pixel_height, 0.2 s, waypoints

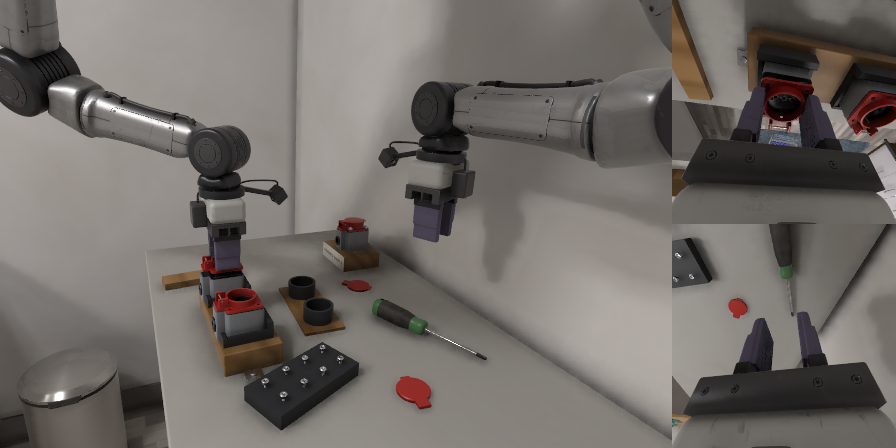R 154 188 597, 0 100 0, 63 0 78, 30. L -173 264 642, 0 100 1, 43 1 -90, 41. Base. Camera 372, 1 30 95, 100 -4 0

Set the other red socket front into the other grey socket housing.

R432228184500500500500 L223257103500500500494 B500500501
